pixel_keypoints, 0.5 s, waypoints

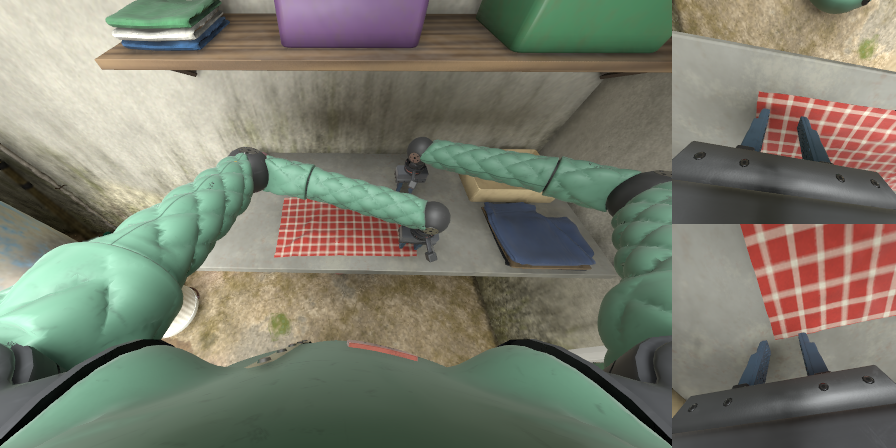R 282 -140 927, 0 50 87, -100 0 1, 40. L 254 76 784, -1 44 90, -100 -9 3, 40. Base. Head 0 55. Camera 1570, 0 -57 -82

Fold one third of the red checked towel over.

R575418501574448501559448500 L590509493570533490587532492 B500499500 E501500
